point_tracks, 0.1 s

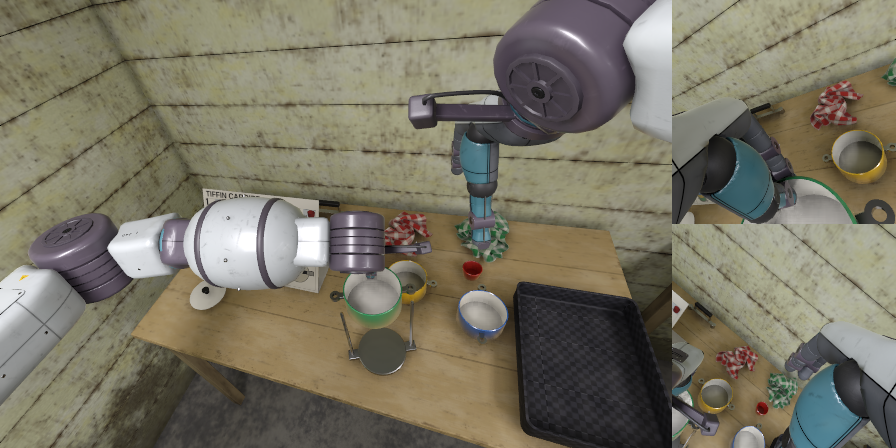R 185 -38 430, 15 70 70, 13 -72 69, 119, tips 21 -14 152, 30 130 154, 6 130 155. L 75 98 699, 15 70 70, 9 70 -71, 0, tips 21 -50 153, 30 -64 155, 7 -65 153. Base. Camera 858, -15 -70 -70
0: (488.5, 110.8, 0.346)
1: (482.1, 233.0, 0.383)
2: (464.6, 164.4, 0.478)
3: (0.021, -0.014, 0.152)
4: (0.030, 0.130, 0.154)
5: (0.006, 0.130, 0.155)
10: (364.7, 230.6, 0.615)
11: (370.0, 271.6, 0.692)
12: (368.5, 264.3, 0.706)
13: (0.021, -0.050, 0.153)
14: (0.030, -0.064, 0.155)
15: (0.007, -0.065, 0.153)
base: (0.000, 0.000, 0.000)

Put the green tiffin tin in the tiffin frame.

0: (488.3, 110.7, 0.347)
1: (481.9, 232.8, 0.383)
2: (464.5, 164.3, 0.478)
10: (364.7, 234.1, 0.622)
11: (370.5, 274.3, 0.699)
12: (368.8, 267.0, 0.713)
13: (0.028, -0.088, 0.134)
14: (0.028, -0.036, 0.141)
15: (0.007, -0.055, 0.148)
